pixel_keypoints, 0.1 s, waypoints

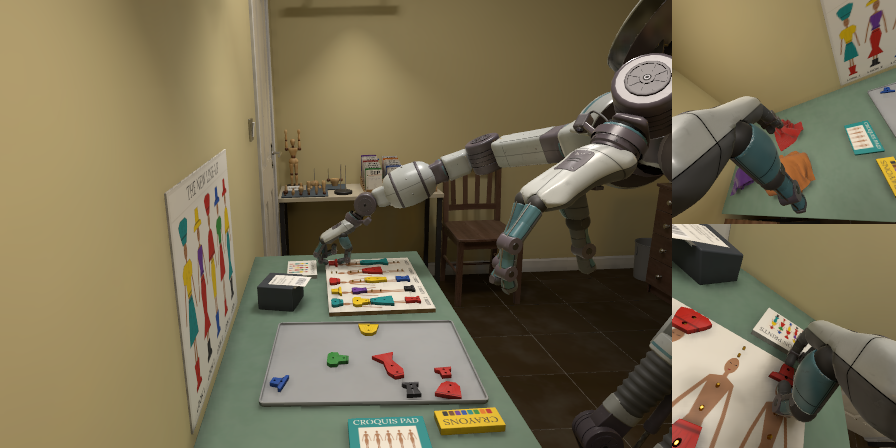R -10 147 1845, -1 96 27, -100 0 -2, 16, tips 24 33 133, 26 84 135, 9 55 79. L 282 59 680, 0 97 25, 93 -9 35, 119, tips 22 14 152, 30 -130 154, 6 -130 154. Base. Camera 645, -2 -96 -26

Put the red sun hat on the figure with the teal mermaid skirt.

R496512500503559500490559500t501493501i500504499m500500500 L718432500 B500500500
